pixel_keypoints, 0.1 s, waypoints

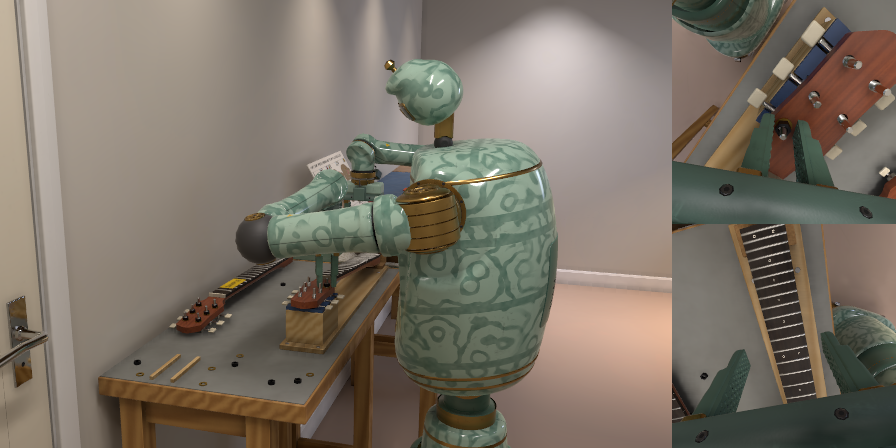R 73 4 2013, 0 98 22, 96 6 -26, 70. L -21 129 1623, -1 98 22, -99 2 -16, 20. Base. Camera 606, 1 -98 -22

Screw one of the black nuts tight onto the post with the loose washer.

R526437500510499500541502500 L490507500484587490495581510 B500500500
